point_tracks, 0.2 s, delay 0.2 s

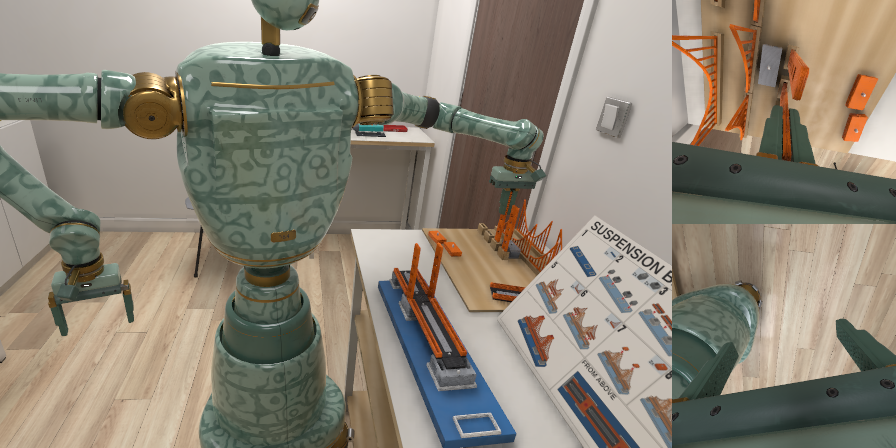R -492 202 863, -5 90 44, -91 13 -38, 110. L 481 -41 1187, -5 90 44, -100 -1 -9, 6. Base. Camera 1376, 5 -90 -44
0: (84.8, 271.7, 0.810)
1: (131.6, 314.1, 0.887)
2: (60.3, 328.1, 0.838)
10: (514.6, 168.4, 1.134)
11: (499.9, 208.6, 1.186)
12: (508.7, 208.7, 1.188)
base: (0.000, 0.000, 0.000)

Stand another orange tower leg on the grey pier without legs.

0: (84.9, 271.8, 0.810)
1: (131.7, 314.1, 0.887)
2: (60.4, 328.1, 0.838)
10: (518.0, 155.1, 1.117)
11: (503.0, 196.5, 1.169)
12: (512.0, 196.7, 1.171)
